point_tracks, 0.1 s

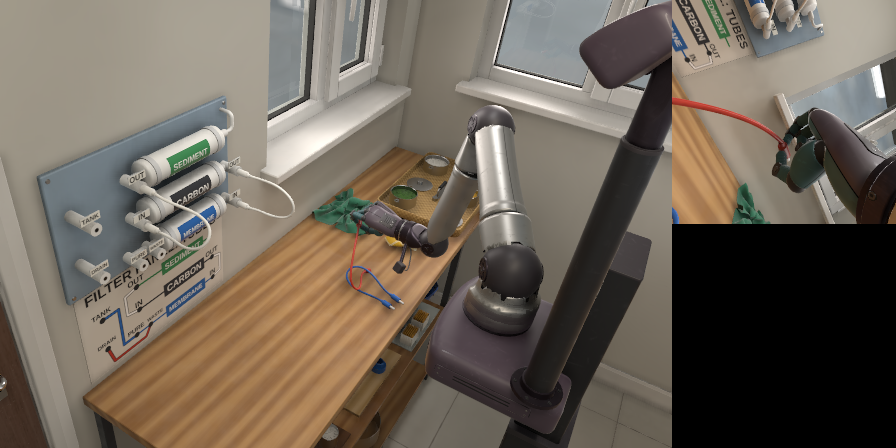R 60 -4 1612, -53 2 85, -68 -61 -40, 4, tips 19 33 107, 18 57 109, 6 45 63, -10 43 55, -22 42 50. Camera 1108, 9 -82 -57
0: (381.7, 220.6, 1.510)
1: (359.1, 224.2, 1.617)
2: (353.5, 219.1, 1.607)
3: (0.019, 0.033, 0.107)
4: (0.018, 0.057, 0.109)
5: (0.006, 0.045, 0.063)
6: (-0.010, 0.043, 0.055)
7: (-0.022, 0.042, 0.050)

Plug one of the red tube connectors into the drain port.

0: (387.7, 215.7, 1.466)
1: (356.7, 218.6, 1.559)
2: (352.6, 213.6, 1.548)
3: (0.021, 0.053, 0.094)
4: (0.023, 0.037, 0.094)
7: (-0.022, 0.042, 0.051)
